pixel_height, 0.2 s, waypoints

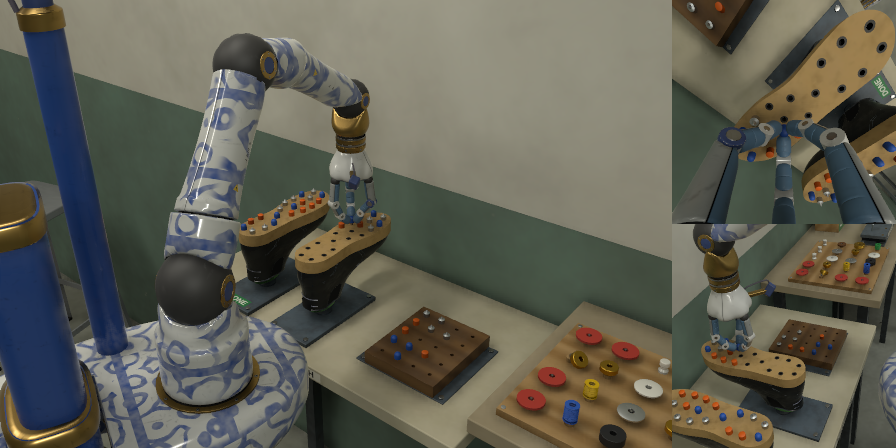R 16 667 1294, 0 100 -1, -89 0 45, 7, tips 0 -12 146, 10 6 146, -11 6 146. Base. Camera 862, -1 47 88, 100 2 0

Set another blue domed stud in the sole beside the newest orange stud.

R351218186500500500493t500508496i489494494m511494494
